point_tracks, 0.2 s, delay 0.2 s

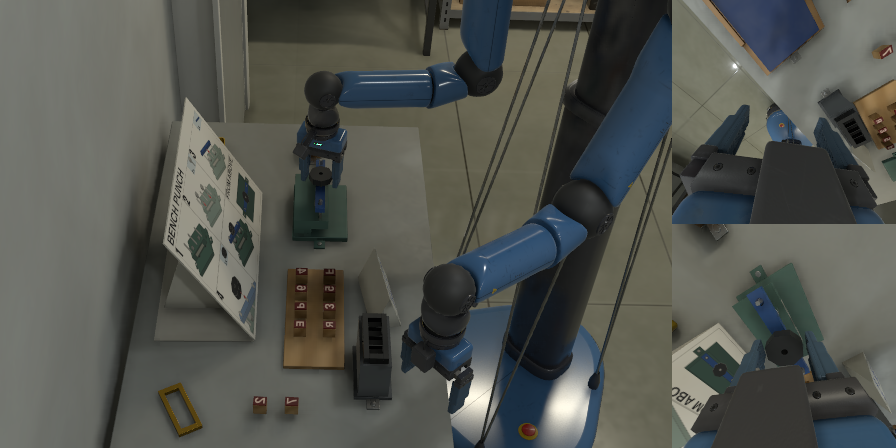R -32 -100 2006, -4 72 70, 96 23 -19, 59. L 155 255 1521, -4 72 69, -66 -54 52, 94. Base. Camera 1430, 4 -72 -69
0: (321.2, 130.9, 1.923)
1: (302.1, 171.4, 2.014)
2: (337.5, 179.6, 1.999)
10: (440.0, 334.3, 1.438)
11: (406.6, 360.4, 1.551)
12: (457.5, 404.9, 1.491)
base: (0.000, 0.000, 0.000)

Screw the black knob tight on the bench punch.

0: (321.1, 130.5, 1.923)
1: (304.0, 181.6, 1.990)
2: (335.4, 168.9, 2.022)
10: (440.1, 334.3, 1.438)
11: (406.7, 360.4, 1.551)
12: (457.6, 404.9, 1.491)
